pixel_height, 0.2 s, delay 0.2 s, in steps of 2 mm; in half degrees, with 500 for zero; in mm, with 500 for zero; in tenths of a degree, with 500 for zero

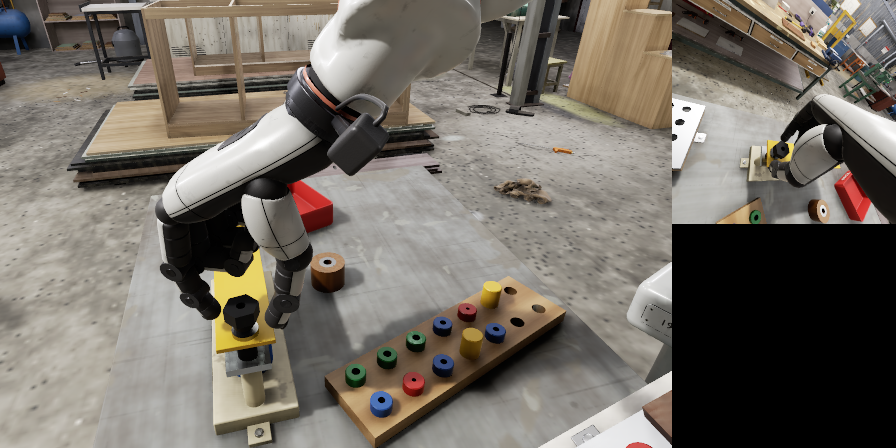R -90 282 320, 0 100 1, -98 0 18, 25, tips 21 34 176, 22 100 178, 9 61 104, -14 58 93, -31 56 83. Base. Camera 1284, 0 52 86, 100 1 0

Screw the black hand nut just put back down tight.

R287291503499494500501t500500500i500500500m500500502r500500500l501499501 B500500500
